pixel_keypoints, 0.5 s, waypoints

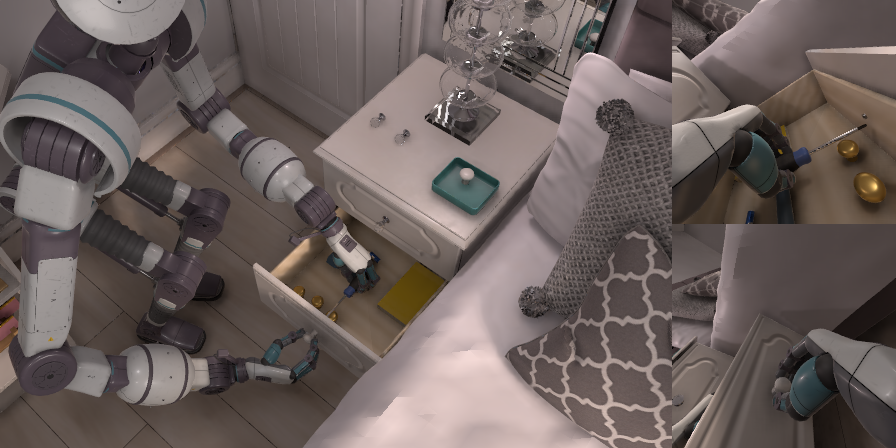R -78 303 1810, 65 -64 41, 75 62 -24, 21, tips 22 36 153, 35 79 154, 10 78 155. L 58 157 1899, 16 65 74, -78 -38 50, 25, tips 21 -34 153, 34 -78 154, 9 -81 154. Base. Camera 2018, -3 -57 -82

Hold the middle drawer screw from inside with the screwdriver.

R437723499465669498472679500t503535487i497483494m498482492 L512546498515583497523590500t504461485i497517494m499515495 B500500500
